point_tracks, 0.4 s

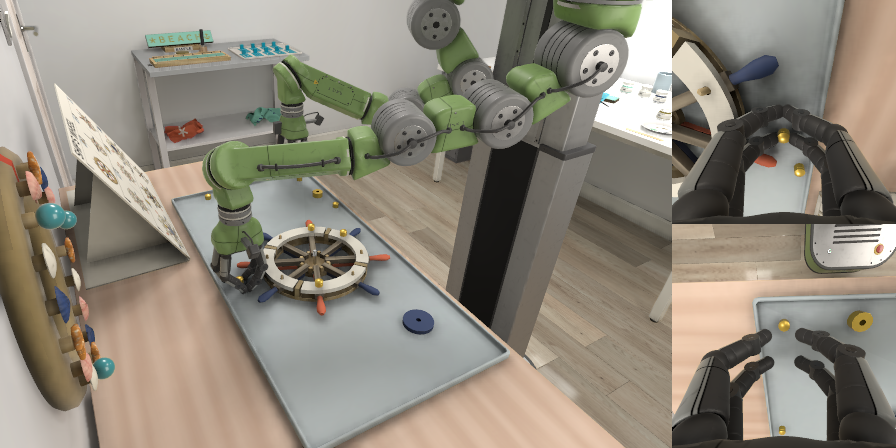R -119 -162 1322, -3 84 54, 49 48 -73, 25, tips 18 -21 147, 18 21 147, -18 20 147, -18 -20 147. L -187 115 947, -3 85 53, -87 25 -43, 0, tips 19 4 146, 18 -7 146, -18 -13 146, -18 13 146. Base. Camera 630, 3 -84 -54
0: (291.3, 123.8, 1.258)
1: (288.8, 161.8, 1.339)
2: (295.7, 168.2, 1.306)
3: (0.018, -0.021, 0.147)
4: (0.018, 0.021, 0.147)
5: (-0.018, 0.020, 0.147)
6: (-0.018, -0.020, 0.147)
10: (236.0, 230.3, 0.883)
11: (236.3, 282.1, 0.943)
12: (245.9, 279.1, 0.952)
13: (0.019, 0.004, 0.146)
14: (0.018, -0.007, 0.146)
15: (-0.018, -0.013, 0.146)
16: (-0.018, 0.013, 0.146)
base: (0.000, 0.000, 0.000)

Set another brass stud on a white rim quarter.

0: (291.2, 123.9, 1.258)
1: (288.8, 161.9, 1.339)
2: (295.6, 168.2, 1.306)
10: (235.0, 220.2, 0.872)
11: (235.4, 273.4, 0.931)
12: (245.1, 270.4, 0.940)
13: (0.019, -0.006, 0.141)
14: (0.018, 0.009, 0.138)
15: (-0.018, 0.002, 0.140)
16: (-0.018, -0.002, 0.140)
